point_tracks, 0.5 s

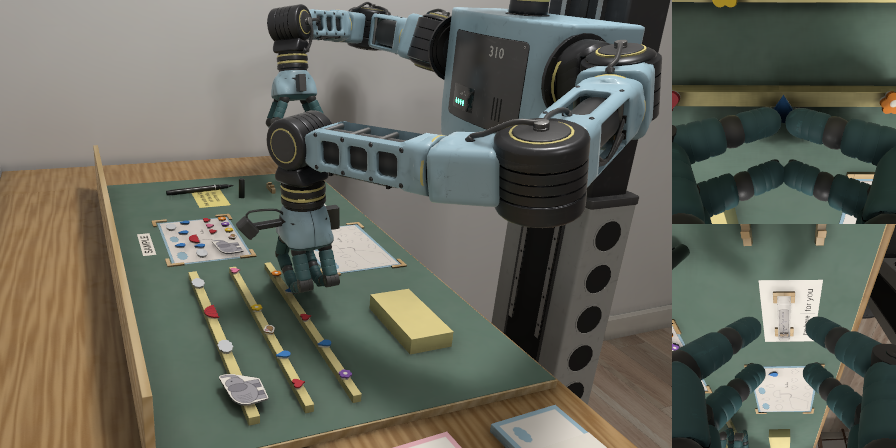R -76 -163 1248, 5 99 14, 93 -10 37, 28, tips 19 -22 131, 19 22 131, -19 22 131, -19 -22 131. L -42 96 901, 1 92 39, -37 -36 86, 2, tips 19 9 109, 19 -10 110, -19 -7 108, -19 7 108. Base. Camera 451, 5 -93 -37
0: (292.4, 77.0, 1.231)
1: (284.4, 140.4, 1.239)
2: (307.7, 139.1, 1.257)
3: (0.019, -0.022, 0.131)
4: (0.019, 0.022, 0.131)
5: (-0.019, 0.022, 0.131)
6: (-0.019, -0.022, 0.131)
10: (302.9, 212.1, 0.854)
11: (302.9, 287.4, 0.911)
12: (308.1, 294.5, 0.892)
13: (0.019, 0.009, 0.109)
14: (0.019, -0.010, 0.110)
15: (-0.019, -0.007, 0.108)
16: (-0.019, 0.007, 0.108)
base: (0.000, 0.000, 0.000)

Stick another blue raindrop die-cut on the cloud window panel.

0: (292.5, 76.9, 1.231)
1: (284.5, 140.3, 1.239)
2: (307.8, 139.0, 1.257)
3: (0.019, -0.023, 0.132)
10: (321.1, 171.4, 0.949)
11: (320.3, 242.1, 1.005)
12: (325.0, 247.1, 0.988)
13: (0.019, 0.006, 0.107)
14: (0.019, -0.006, 0.107)
15: (-0.019, -0.005, 0.106)
16: (-0.019, 0.005, 0.107)
